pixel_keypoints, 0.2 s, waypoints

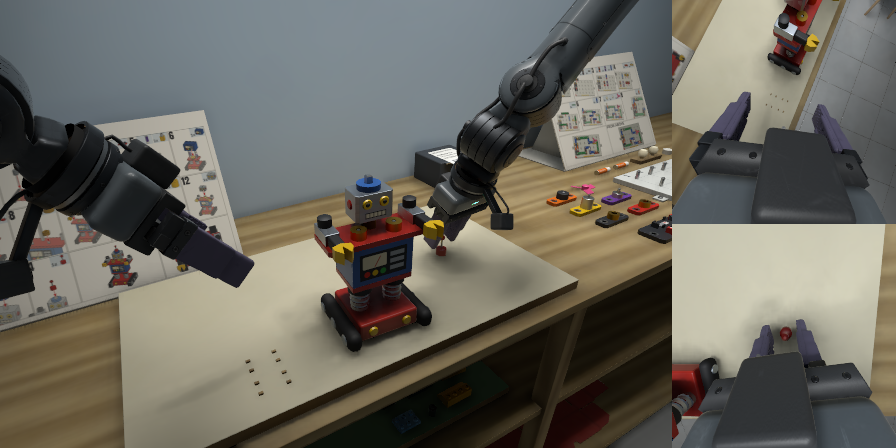R 190 21 733, -16 67 73, 85 -28 44, 35. L -123 24 400, 52 47 72, 65 33 -68, 90. Base. Camera 430, -4 -88 -47

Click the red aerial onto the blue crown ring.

R629459514 L261437498 B500500500
